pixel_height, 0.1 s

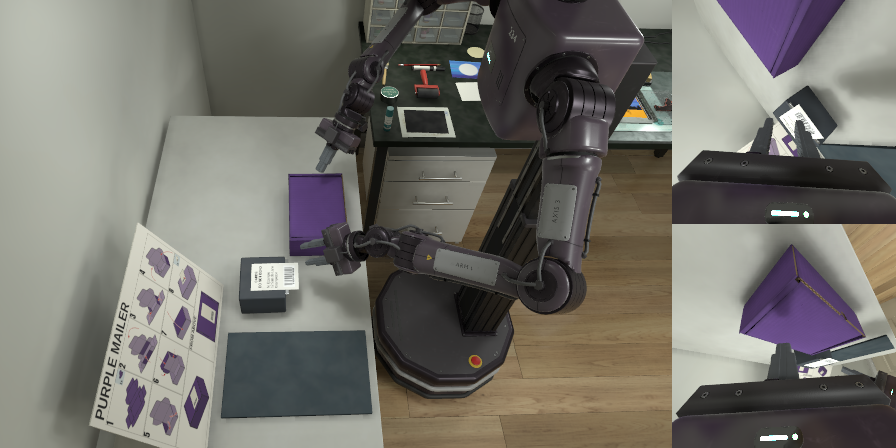R 16 1023 986, -43 77 -48, 75 1 -66, 0. L -9 1023 700, -77 59 23, 34 69 -64, 31. Base. Camera 1157, 4 79 61, 100 -5 0

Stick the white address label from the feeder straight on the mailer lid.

R313154146505487494500 L314257132519487504500 B500500500
